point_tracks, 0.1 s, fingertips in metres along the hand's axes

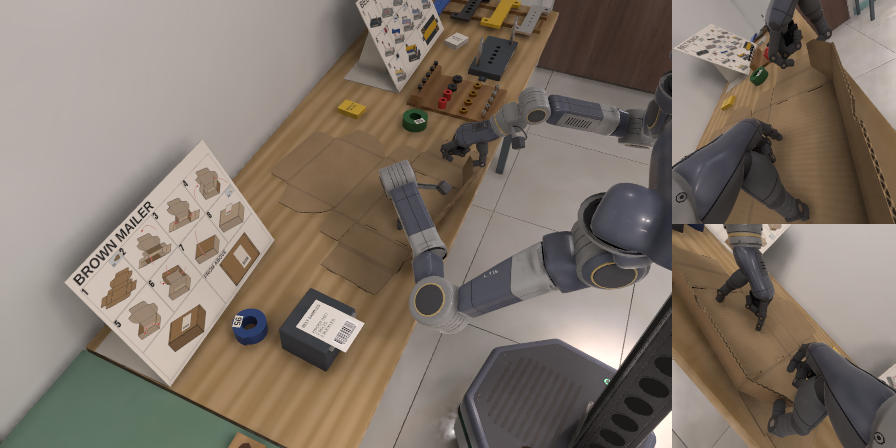R 322 -155 1502, -13 65 75, -98 -21 1, 28, tips 17 17 106, 16 77 107, 6 44 74, -10 40 66, -22 39 59. L 167 -42 1454, 1 66 75, -17 74 -65, 70, tips 15 13 122, 15 -100 125, 6 -43 75, -10 -40 66, -22 -39 60. Base. Camera 1063, -2 -67 -74
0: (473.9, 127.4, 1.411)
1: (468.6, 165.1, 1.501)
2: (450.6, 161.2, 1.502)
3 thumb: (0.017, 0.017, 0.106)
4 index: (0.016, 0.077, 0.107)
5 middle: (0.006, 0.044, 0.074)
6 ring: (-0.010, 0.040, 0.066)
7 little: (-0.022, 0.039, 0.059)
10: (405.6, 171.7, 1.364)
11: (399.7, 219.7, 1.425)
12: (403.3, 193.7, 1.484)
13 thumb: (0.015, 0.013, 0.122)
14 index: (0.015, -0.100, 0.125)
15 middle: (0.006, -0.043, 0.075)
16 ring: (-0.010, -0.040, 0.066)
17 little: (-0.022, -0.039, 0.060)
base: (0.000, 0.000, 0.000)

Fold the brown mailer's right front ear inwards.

0: (461.4, 126.6, 1.406)
1: (458.1, 164.3, 1.496)
2: (439.8, 162.6, 1.493)
3 thumb: (0.016, 0.018, 0.106)
4 index: (0.016, 0.076, 0.107)
6 ring: (-0.010, 0.040, 0.067)
10: (405.0, 177.5, 1.377)
11: (399.5, 222.9, 1.442)
12: (402.7, 201.6, 1.491)
13 thumb: (0.010, 0.007, 0.123)
14 index: (0.016, -0.092, 0.126)
15 middle: (0.006, -0.044, 0.075)
16 ring: (-0.010, -0.041, 0.066)
17 little: (-0.021, -0.039, 0.060)
